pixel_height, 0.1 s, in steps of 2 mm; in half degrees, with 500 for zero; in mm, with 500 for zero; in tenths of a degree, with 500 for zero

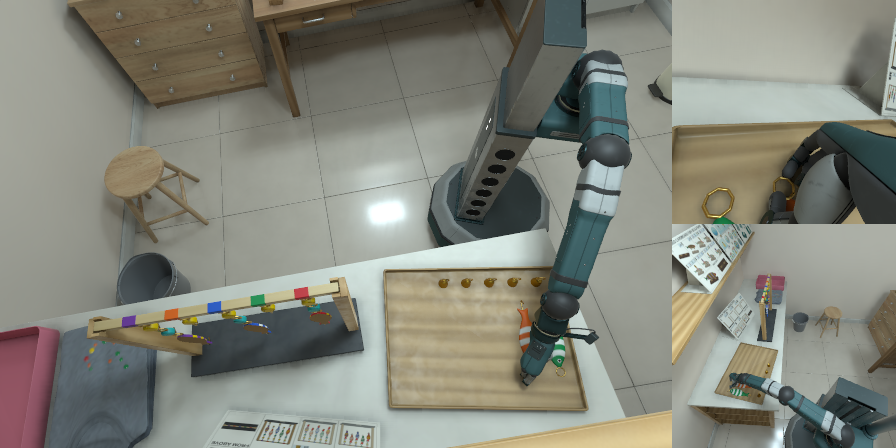R 424 1126 36, 27 93 -26, -70 0 -71, 11, tips 18 28 106, 18 63 108, 6 44 74. Base. Camera 1908, -9 91 40, 99 10 0

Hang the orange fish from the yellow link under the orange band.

R535371391500500500497t500502500i500496498m500500498 B500500500
